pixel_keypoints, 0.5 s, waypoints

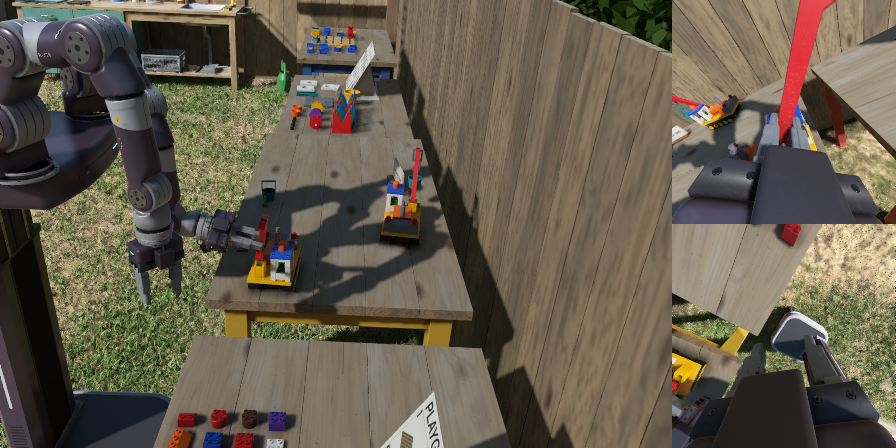R -357 137 1217, -4 88 47, -75 28 -60, 56. L -189 42 1478, 97 25 6, -20 87 -45, 17. Base. Camera 1677, 4 -89 -46

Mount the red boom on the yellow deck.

R320521501341589499309606502 L379507496424534500426524496 B500500500
